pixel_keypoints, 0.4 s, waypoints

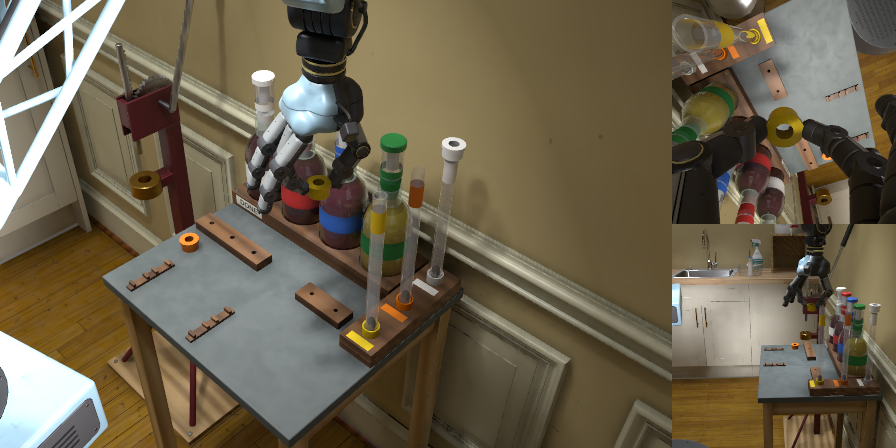R -25 -68 1063, -5 77 63, -93 19 -30, 29, tips 0 -27 175, 30 94 176, 0 25 177, -30 94 176. Camera 935, 1 -77 -63

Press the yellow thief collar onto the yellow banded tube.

R542301428546411431524417435t500526490i500500500m500460481r500500500
